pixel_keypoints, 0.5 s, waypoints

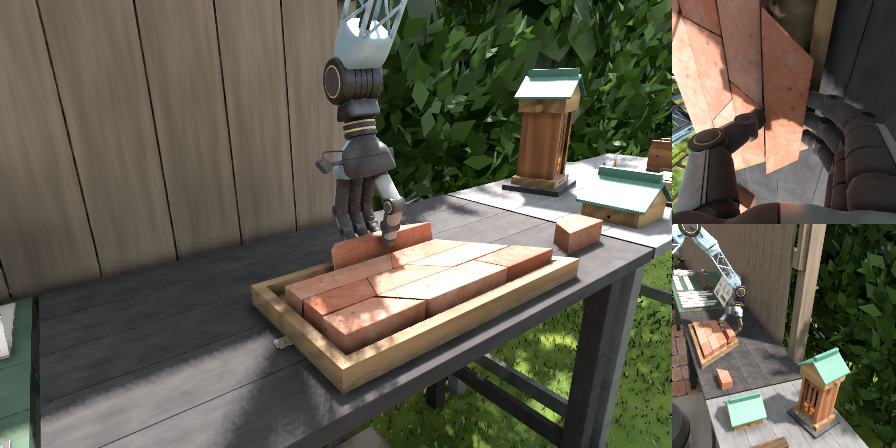R 74 16 795, 16 98 12, -53 -2 85, 48, tips 0 -35 175, 30 36 178, 0 35 178, -30 35 178. Base. Camera 363, -4 -94 -33

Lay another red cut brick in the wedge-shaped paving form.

R530424504548520512531518497t500532488i500482496m500482496r500483496 B500500500
